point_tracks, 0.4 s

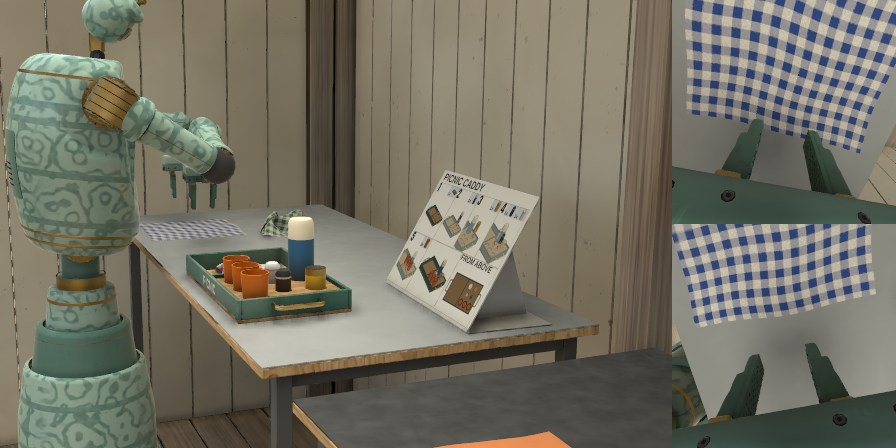R -379 -57 2674, -7 94 34, 92 -7 38, 44. L -480 -95 2934, 1 99 14, -92 6 -38, 42. Base. Camera 556, 0 -98 -19
0: (203.0, 162.8, 2.632)
1: (190.9, 203.8, 2.662)
2: (212.7, 202.5, 2.686)
10: (180.3, 154.2, 2.918)
11: (171.8, 193.1, 2.923)
12: (191.4, 192.1, 2.946)
base: (0.000, 0.000, 0.000)

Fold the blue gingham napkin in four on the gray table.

0: (199.1, 170.0, 2.683)
1: (187.4, 209.8, 2.715)
2: (208.8, 208.3, 2.739)
10: (178.6, 159.4, 2.941)
11: (170.4, 198.1, 2.945)
12: (189.9, 196.9, 2.968)
